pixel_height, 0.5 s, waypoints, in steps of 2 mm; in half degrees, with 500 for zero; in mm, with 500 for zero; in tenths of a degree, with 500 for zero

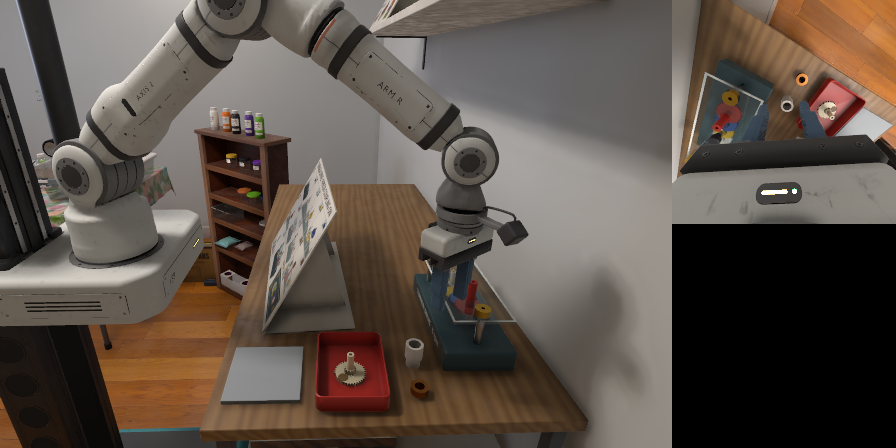R 181 345 526, 0 100 1, -82 1 -58, 42. Base. Camera 1324, 0 39 92, 100 -1 0

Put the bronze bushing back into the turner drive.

R424351444500396500500 B500500500
